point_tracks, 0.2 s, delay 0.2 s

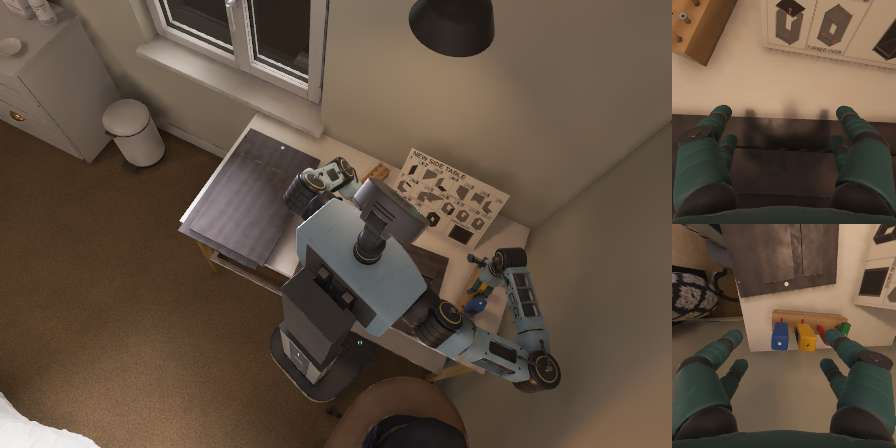R 473 187 1433, -8 40 91, 47 -79 39, 85, tips 19 -50 131, 19 50 131, -19 50 131, -19 -51 131. L 207 23 1786, 8 -4 100, 94 33 -6, 109, tips 19 63 131, 19 -63 131, -19 -63 131, -19 63 131. Base. Camera 2448, 8 -40 -91
0: (494.6, 269.1, 1.323)
1: (473.8, 293.8, 1.412)
2: (484.8, 266.9, 1.453)
3: (0.019, -0.050, 0.131)
4: (0.019, 0.050, 0.131)
5: (-0.019, 0.050, 0.131)
6: (-0.019, -0.051, 0.131)
10: (386.9, 230.2, 1.667)
11: (400.8, 233.9, 1.782)
12: (370.7, 223.4, 1.791)
13: (0.019, 0.063, 0.131)
14: (0.019, -0.063, 0.131)
15: (-0.019, -0.063, 0.131)
16: (-0.019, 0.063, 0.131)
base: (0.000, 0.000, 0.000)

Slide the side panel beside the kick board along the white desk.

0: (494.6, 269.2, 1.323)
1: (473.8, 293.8, 1.412)
2: (484.8, 267.0, 1.453)
10: (387.5, 227.5, 1.695)
11: (401.6, 231.6, 1.810)
12: (372.2, 220.4, 1.819)
16: (-0.019, 0.063, 0.132)
